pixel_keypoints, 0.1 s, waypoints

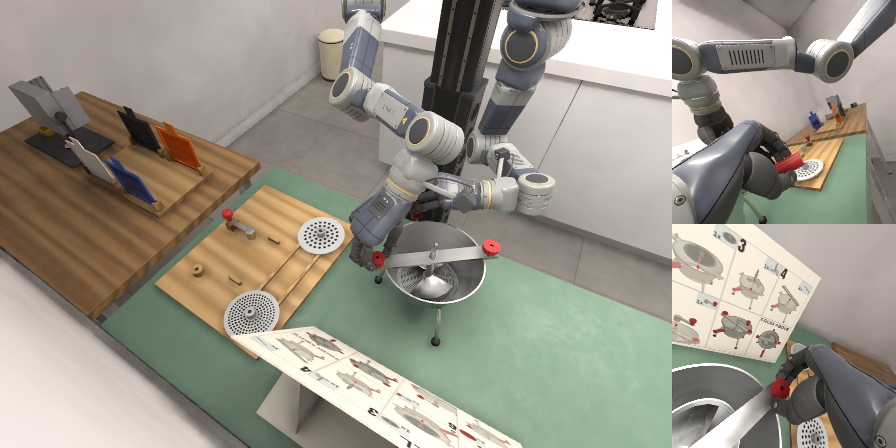R 77 62 652, 6 65 76, -83 45 -32, 22, tips 16 28 125, 24 65 126, 7 64 125, -10 41 56, -22 41 51. L 174 -58 784, -67 26 70, 74 34 58, 18, tips 16 -31 124, 21 -63 126, 5 -63 125, -12 -62 122, -28 -61 109. Base. Camera 710, -5 -65 -76

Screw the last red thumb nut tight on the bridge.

R542484499544532512537564487t499495500i500505500m500505500r501499501l501499500 L625431501579463495573456506t501489497i500507498m500502499r500501500l500502500 B500501500
